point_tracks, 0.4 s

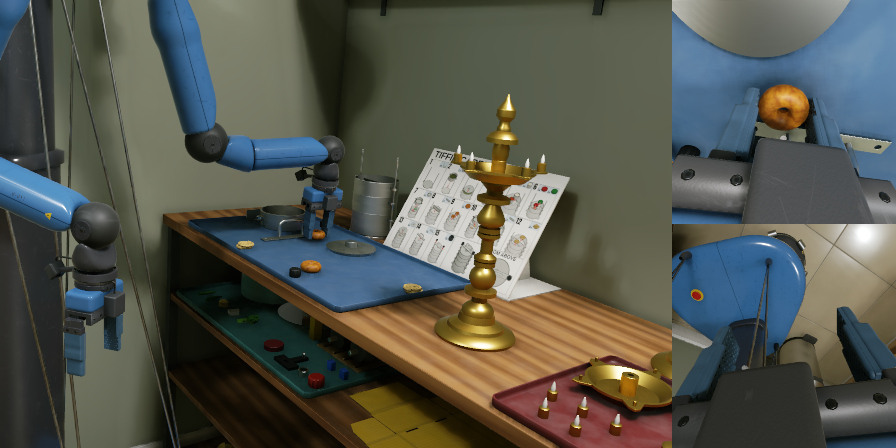R -403 218 1108, -9 97 23, -24 21 -95, 94. L -50 22 1742, -16 93 34, -80 8 -59, 45. Base. Camera 1308, 8 -97 -24
0: (94.3, 285.7, 1.080)
1: (113.1, 340.7, 1.162)
2: (73.3, 367.7, 1.054)
10: (322.7, 188.3, 1.701)
11: (305.5, 232.5, 1.722)
12: (325.9, 230.4, 1.761)
base: (0.000, 0.000, 0.000)

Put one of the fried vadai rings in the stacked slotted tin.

0: (94.4, 285.5, 1.080)
1: (113.2, 340.5, 1.162)
2: (73.4, 367.5, 1.054)
10: (326.4, 172.9, 1.701)
11: (310.8, 218.1, 1.718)
12: (328.7, 215.3, 1.762)
